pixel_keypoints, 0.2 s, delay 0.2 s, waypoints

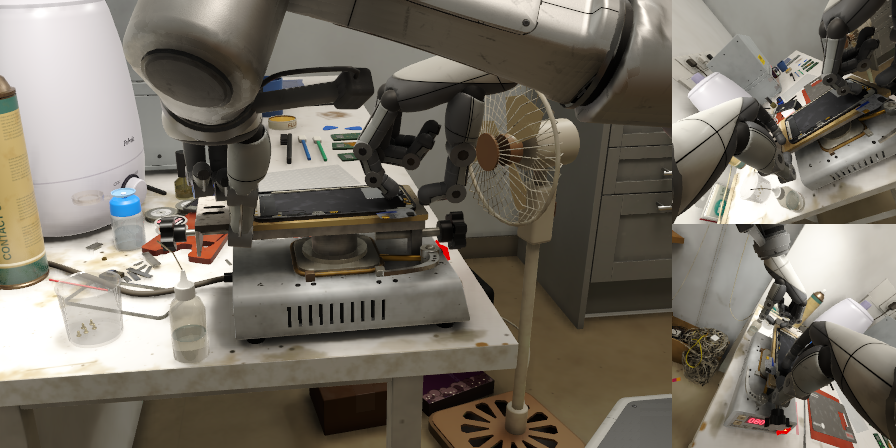R 63 -24 618, -17 90 40, -98 -20 3, 6, tips 17 35 122, 18 67 124, 7 47 80, -11 43 71. L -81 0 594, -2 83 56, 19 55 -81, 6, tips 17 -35 122, 18 -67 124, 7 -47 80, -11 -44 71. Camera 325, -2 -93 -38

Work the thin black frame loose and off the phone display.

R600263503581468503557460503t500500500i500500500m500500499r500501500 L396319507406530502404501508t500500501i499498503m501500499r500500500
